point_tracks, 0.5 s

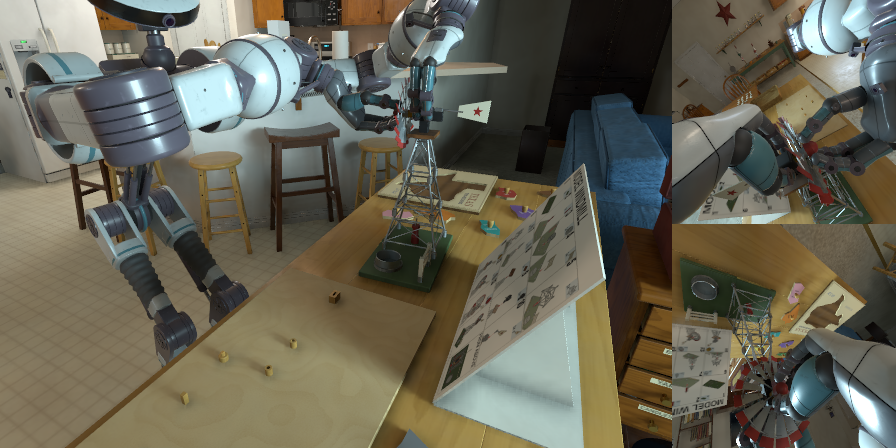R 132 -247 878, 90 18 -39, 27 46 84, 18, tips 21 32 154, 34 71 155, 9 69 155. L 188 -245 844, 0 92 38, 43 -35 83, 21, tips 22 -36 153, 30 -77 155, 6 -78 155. Camera 491, -2 -90 -44
0: (345.1, 108.9, 0.925)
1: (392.6, 106.6, 0.862)
2: (395.1, 118.5, 0.894)
3: (0.021, 0.032, 0.154)
4: (0.034, 0.071, 0.155)
5: (0.009, 0.069, 0.155)
10: (427.4, 48.0, 0.798)
11: (424.5, 108.1, 0.861)
12: (419.8, 110.0, 0.827)
13: (0.022, -0.036, 0.153)
14: (0.030, -0.077, 0.155)
15: (0.006, -0.078, 0.155)

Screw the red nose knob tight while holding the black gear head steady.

0: (344.8, 108.8, 0.923)
1: (392.5, 113.2, 0.869)
2: (395.3, 111.0, 0.884)
3: (0.023, 0.045, 0.151)
4: (0.032, 0.064, 0.153)
5: (0.009, 0.064, 0.152)
10: (427.4, 48.0, 0.798)
11: (423.7, 108.4, 0.855)
12: (420.7, 109.7, 0.834)
13: (0.023, -0.052, 0.149)
14: (0.030, -0.068, 0.152)
15: (0.006, -0.073, 0.153)
